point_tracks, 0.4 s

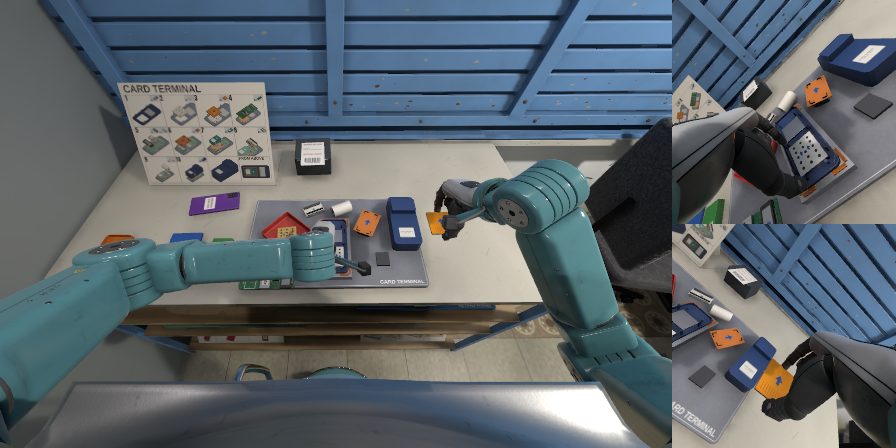R 221 -6 511, 0 57 82, -1 -82 57, 34, tips 15 13 124, 15 80 125, 7 43 68. L -24 72 595, 0 56 83, 2 83 -56, 37, tips 15 -10 124, 15 -82 126, 6 -43 69. Base. Head 0 54. Camera 599, 0 -58 -81
0: (466.8, 178.5, 0.412)
1: (444.8, 230.9, 0.495)
2: (438.0, 209.7, 0.526)
3: (0.015, 0.013, 0.124)
4: (0.015, 0.080, 0.125)
5: (0.007, 0.043, 0.068)
10: (323.6, 225.0, 0.496)
11: (325.3, 263.4, 0.579)
12: (325.3, 242.2, 0.612)
13: (0.015, -0.010, 0.124)
14: (0.015, -0.082, 0.126)
15: (0.006, -0.043, 0.069)
base: (0.000, 0.000, 0.000)
head: (0.001, 0.949)

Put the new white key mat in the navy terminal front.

0: (407.1, 195.6, 0.446)
1: (395.1, 239.1, 0.533)
2: (392.4, 224.1, 0.555)
3: (0.015, 0.017, 0.124)
4: (0.015, 0.076, 0.125)
10: (282.3, 244.7, 0.466)
11: (290.6, 282.9, 0.548)
12: (292.2, 259.3, 0.581)
13: (0.015, -0.011, 0.124)
15: (0.006, -0.043, 0.074)
